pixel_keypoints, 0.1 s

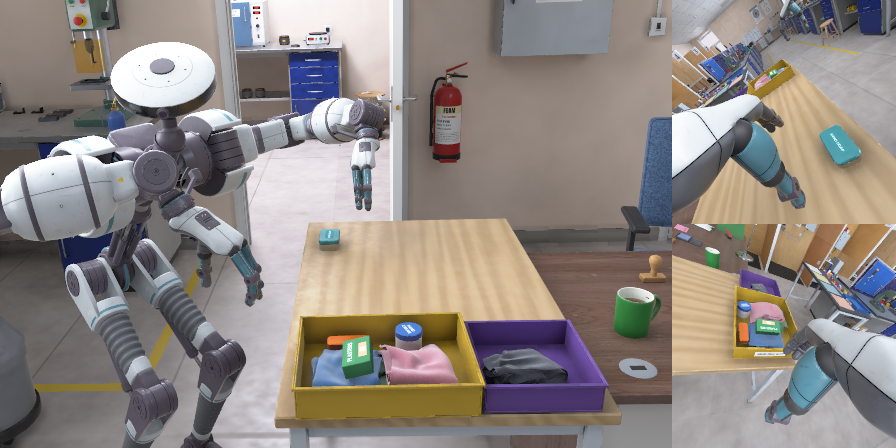R -206 120 1272, 8 89 44, 85 17 -50, 100, tips 21 -2 153, 30 118 155, 6 119 155. L 74 -73 1873, 3 97 25, 2 -25 97, 119, tips 21 12 152, 30 -128 154, 6 -129 155. Base. Camera 757, -3 -93 -37

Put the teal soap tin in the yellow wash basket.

R381509499367581500417601498t500499500i500500500m500500500 L523397499523452499524467499t500500500m500500500 B481475500
